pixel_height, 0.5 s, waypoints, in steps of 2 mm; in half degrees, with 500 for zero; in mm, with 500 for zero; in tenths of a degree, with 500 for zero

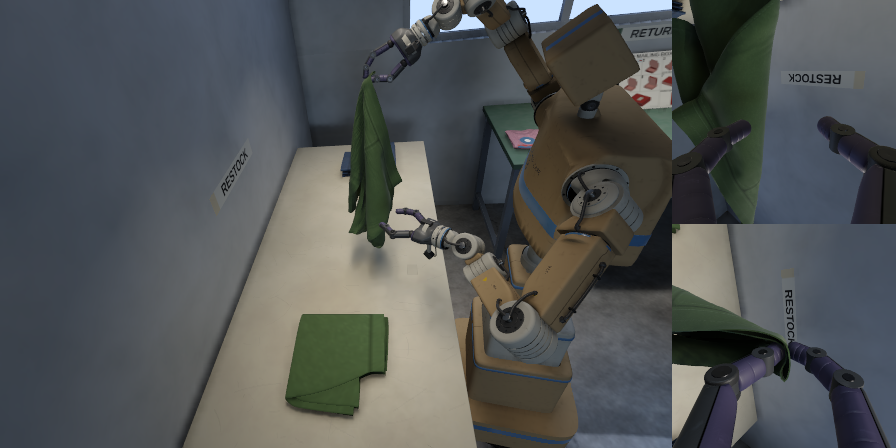R 56 318 1006, -83 56 -1, -55 -82 17, 0, tips 0 -6 147, 0 9 148. L 87 665 821, -72 8 69, -70 0 -72, 59, tips 0 38 146, 0 -38 146. Base. Camera 1790, -7 63 77, 99 11 0

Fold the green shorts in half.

R369076736501499501501t500533477i500453465 L391218563499500501501t500500500i500500500
